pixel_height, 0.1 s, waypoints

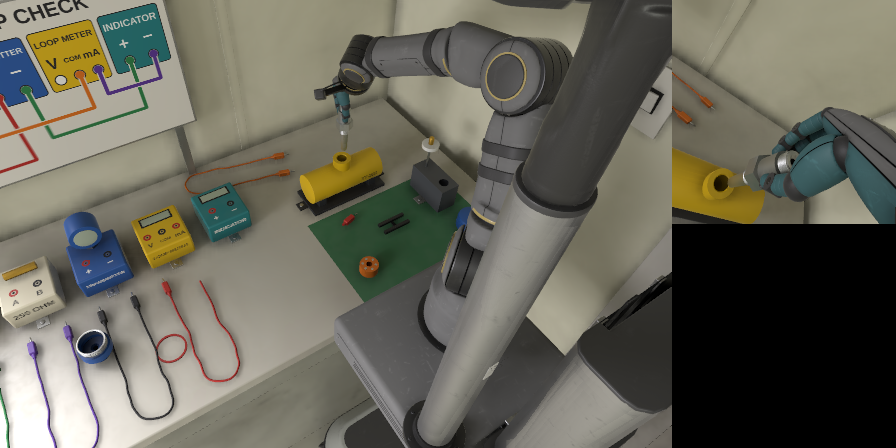R 18 649 849, 4 100 0, -22 1 98, 20, tips 13 21 105, 17 54 105, 3 54 105. Base. Camera 882, 0 77 64, 100 0 0

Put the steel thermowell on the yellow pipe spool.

R341117220501493501486t501512497i500492497m500496499 B500500500
